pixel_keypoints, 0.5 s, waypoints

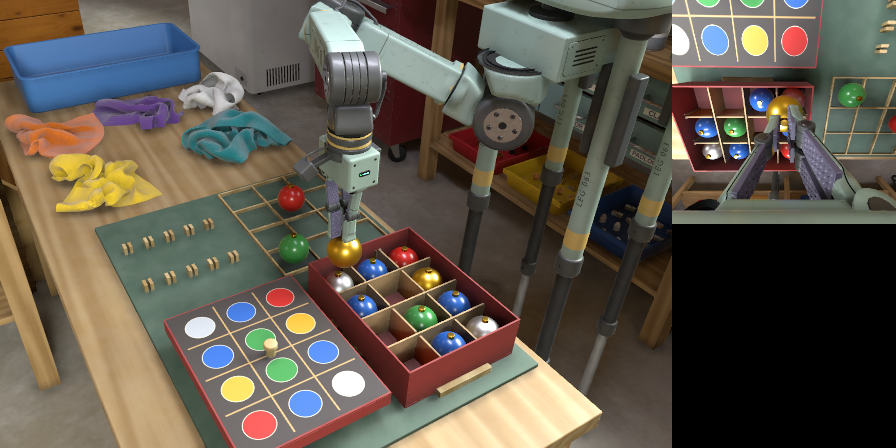R 14 7 988, -3 81 58, -53 -51 68, 9. Base. Camera 751, 2 -82 -58

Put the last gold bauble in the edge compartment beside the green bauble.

R556484432554593438545579436 B500501500
